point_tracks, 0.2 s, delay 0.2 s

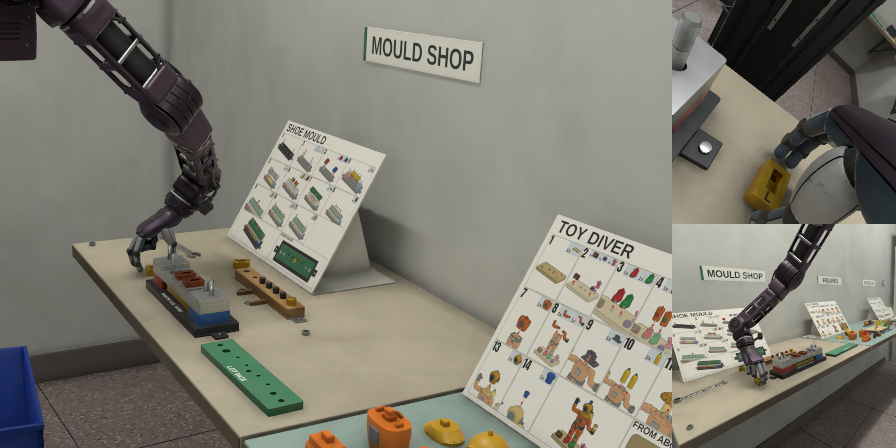R -362 81 1806, -5 96 27, -93 5 -36, 45, tips 13 10 105, 20 68 105, 6 68 105, -9 34 55, -18 33 50. Base. Camera 594, 4 -96 -27
0: (153.0, 205.2, 1.774)
1: (169.7, 262.3, 1.818)
2: (136.7, 264.6, 1.795)
3: (0.013, 0.010, 0.105)
4: (0.020, 0.068, 0.105)
5: (0.006, 0.068, 0.105)
6: (-0.009, 0.034, 0.055)
7: (-0.018, 0.033, 0.050)
base: (0.000, 0.000, 0.000)

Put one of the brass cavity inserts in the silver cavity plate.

0: (153.0, 206.5, 1.775)
1: (167.6, 263.7, 1.817)
2: (139.2, 265.7, 1.797)
3: (0.013, 0.015, 0.105)
4: (0.020, 0.063, 0.105)
5: (0.006, 0.063, 0.105)
